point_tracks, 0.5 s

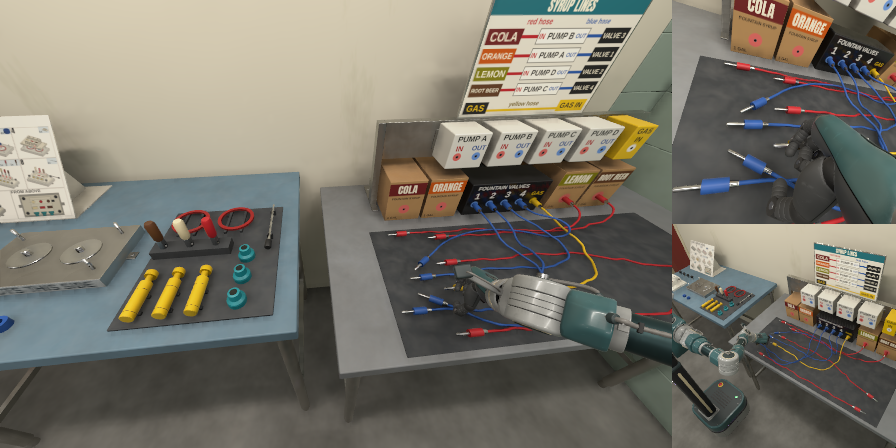R 281 176 576, -23 65 72, 40 -61 68, 17, tips 17 25 107, 17 69 108, 6 44 74, -10 40 66, -22 39 60. Base. Head -6 41. Camera 564, 0 -75 -66
0: (489.1, 271.4, 0.490)
1: (453.6, 303.8, 0.564)
2: (454.6, 291.1, 0.589)
3: (0.017, 0.025, 0.107)
4: (0.017, 0.069, 0.108)
5: (0.006, 0.044, 0.074)
6: (-0.010, 0.040, 0.066)
7: (-0.022, 0.039, 0.060)
base: (0.000, 0.000, 0.000)
head: (-0.104, 0.716)

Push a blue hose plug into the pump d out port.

0: (477.4, 270.5, 0.514)
1: (444.5, 303.2, 0.584)
2: (446.1, 291.5, 0.610)
3: (0.017, 0.024, 0.107)
5: (0.006, 0.044, 0.075)
6: (-0.010, 0.040, 0.065)
head: (-0.104, 0.717)
